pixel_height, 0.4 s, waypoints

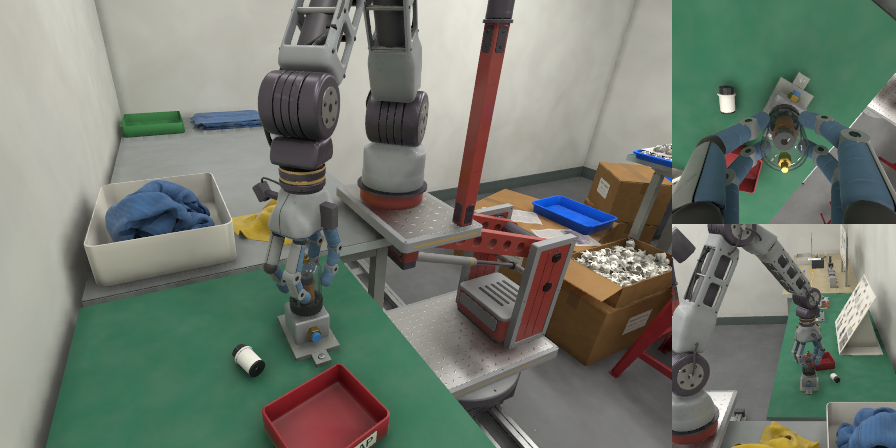R -41 330 468, 0 100 0, 58 0 81, 31, tips 19 -23 146, 18 24 147, -18 24 147, -18 -24 147. Camera 433, 1 45 89, 100 -1 0

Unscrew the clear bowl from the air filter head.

R305280102500500500516t499491500i500509499m500509499r500490499
